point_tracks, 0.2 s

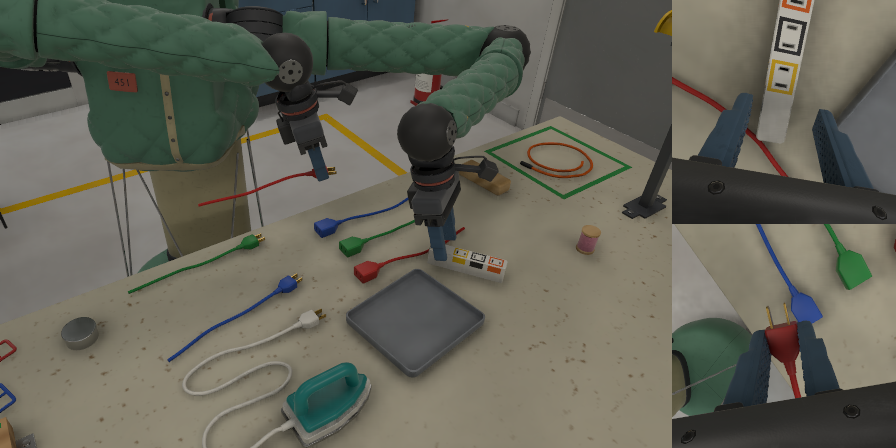R -28 -99 994, 25 73 64, 21 60 -77, 23. L 187 33 951, 23 83 51, -41 56 -72, 49. Camera 1462, 0 -79 -62
0: (300.0, 110.3, 0.917)
1: (317.0, 161.6, 1.010)
2: (321.4, 174.2, 0.977)
10: (434.0, 181.7, 0.890)
11: (438.4, 254.4, 0.926)
12: (449.3, 230.9, 0.976)

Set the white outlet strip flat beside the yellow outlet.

0: (300.0, 110.3, 0.917)
1: (318.1, 165.0, 1.002)
2: (320.2, 170.8, 0.986)
10: (432.3, 187.4, 0.903)
11: (437.1, 258.7, 0.940)
12: (447.3, 235.1, 0.990)
